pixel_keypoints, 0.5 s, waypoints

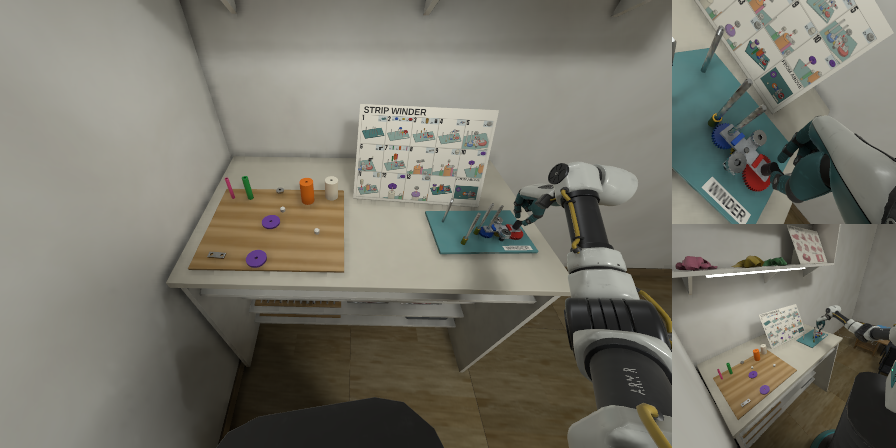R 528 -18 738, 13 66 74, -22 -71 67, 5, tips 15 32 124, 16 61 126, 7 43 74, -10 40 66, -21 39 59. Base. Head -8 43. Camera 598, 0 -69 -72

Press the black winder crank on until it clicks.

R703440500686492504682487496t499507500i501491500m500500500r500500500l500500500 B500500500
